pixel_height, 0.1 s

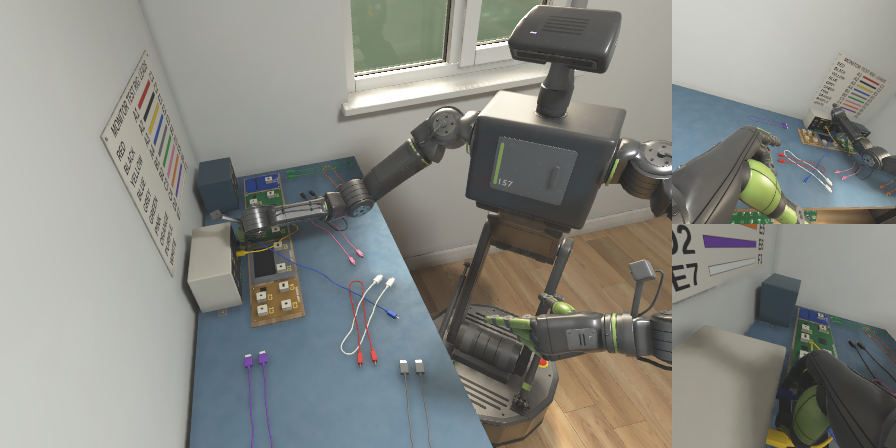R -367 834 918, -40 92 -2, -7 -2 100, 0, tips 14 35 106, 19 57 110, 6 45 63, -10 43 56, -22 42 51. L 272 610 454, -32 50 80, 93 0 37, 72, tips 15 12 123, 15 -106 124, 6 -43 75, -10 -40 66, -22 -39 60. Base. Camera 898, -6 65 76, 100 9 0

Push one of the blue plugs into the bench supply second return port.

R239244066500497501499t506523484i506476481m500499501r500500500l501499500 L516308288500500500501t500500500i500500500m500500500r500500500l500500500 B500500500
